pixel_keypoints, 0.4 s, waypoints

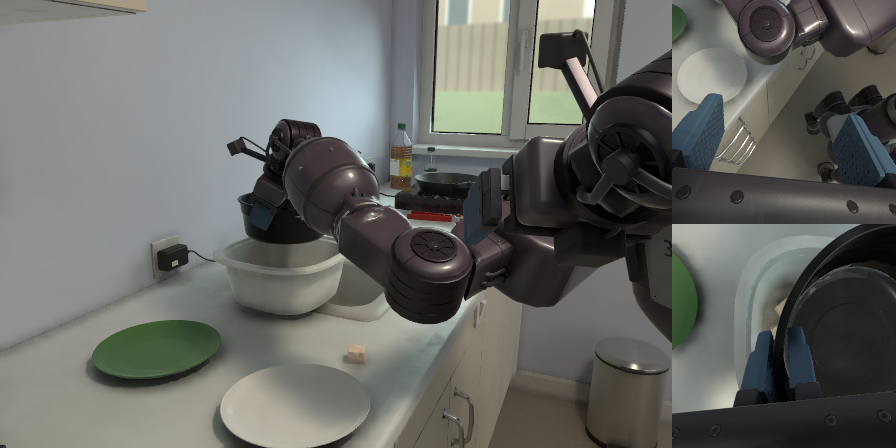R -136 -12 994, -41 71 57, 31 -48 82, 11. L 163 0 437, -7 29 95, 100 8 4, 94. Camera 430, 0 -97 -25

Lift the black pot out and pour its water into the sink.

R480408510451488509455481500 L784412499
